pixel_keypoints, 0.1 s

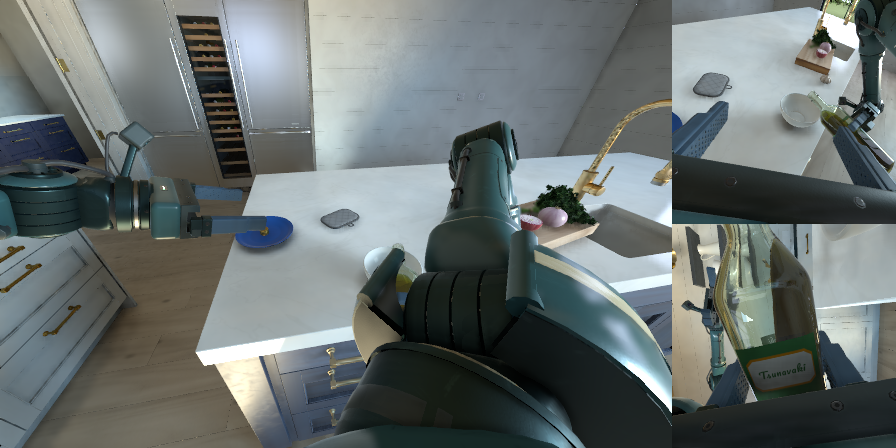R 122 160 426, -99 -5 10, 3 73 68, 62. L -151 -27 371, 76 -2 64, 59 43 -68, 110. Camera 472, 0 -84 -54

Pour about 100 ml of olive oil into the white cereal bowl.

R628632499566609507559636491 L315470499
